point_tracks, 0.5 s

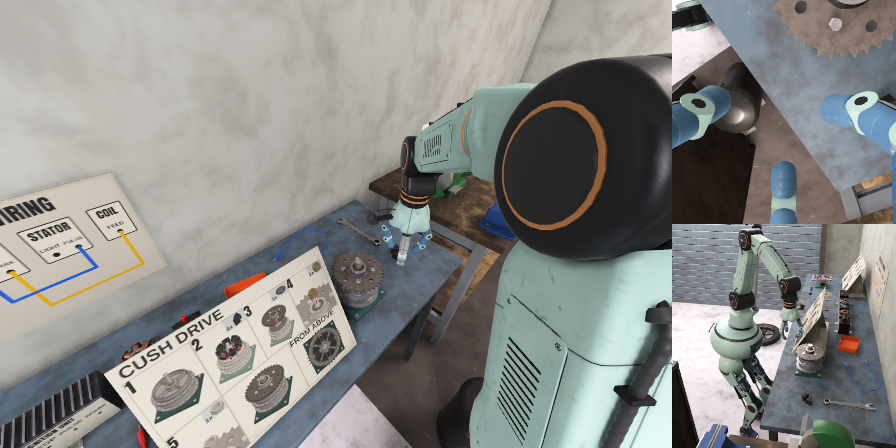R 167 67 631, 1 78 63, 32 -60 74, 59, tips 0 -45 147, 29 17 147, -29 17 147. Base. Camera 1534, 0 -78 -62
0: (410.1, 211.2, 0.555)
1: (399.3, 260.8, 0.602)
2: (403.2, 239.4, 0.660)
3: (0.000, -0.045, 0.147)
4: (0.029, 0.017, 0.147)
5: (-0.029, 0.017, 0.147)
base: (0.000, 0.000, 0.000)

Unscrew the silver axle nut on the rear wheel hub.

0: (368.7, 207.8, 0.584)
1: (356.4, 247.4, 0.653)
2: (373.0, 242.4, 0.668)
3: (0.000, -0.029, 0.145)
4: (0.016, 0.009, 0.144)
5: (-0.016, 0.009, 0.144)
